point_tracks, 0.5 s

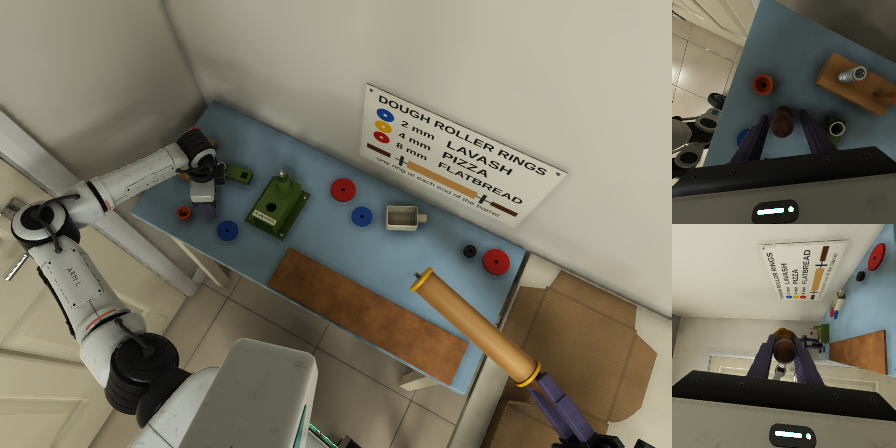R 354 277 859, -57 -81 15, -19 31 93, 33. L -308 -57 1206, -13 36 93, -7 -93 35, 58. Base. Camera 1130, 0 -35 -94
0: (581.5, 441.2, 0.840)
1: (546.3, 380.9, 0.834)
2: (528.9, 381.3, 0.883)
10: (203.7, 178.4, 1.095)
11: (209.9, 185.5, 1.220)
12: (209.4, 214.5, 1.192)
base: (0.000, 0.000, 0.000)

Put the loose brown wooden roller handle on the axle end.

0: (581.0, 441.0, 0.841)
1: (540.9, 381.1, 0.848)
2: (534.1, 381.1, 0.866)
10: (201.2, 179.5, 1.098)
11: (207.6, 193.7, 1.216)
12: (207.3, 207.8, 1.203)
